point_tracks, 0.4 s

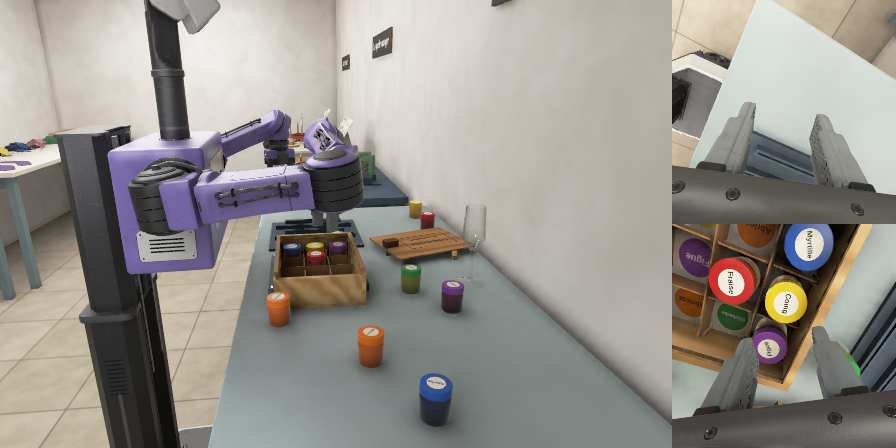R -28 1 1092, 0 95 30, -60 -23 77, 51. L -190 -136 1521, 2 95 30, 91 -14 38, 51. Base. Camera 434, -1 -95 -30
0: (323.3, 175.6, 1.057)
1: (332.4, 226.7, 1.065)
2: (315.9, 220.0, 1.119)
10: (278.2, 148.8, 1.485)
11: (290.0, 182.5, 1.535)
12: (270.2, 184.7, 1.508)
base: (0.000, 0.000, 0.000)

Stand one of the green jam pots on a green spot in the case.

0: (334.1, 169.6, 1.144)
1: (338.8, 217.5, 1.148)
2: (330.9, 210.6, 1.212)
10: (278.2, 148.7, 1.485)
11: (290.0, 182.5, 1.535)
12: (270.2, 184.6, 1.508)
base: (0.000, 0.000, -0.001)
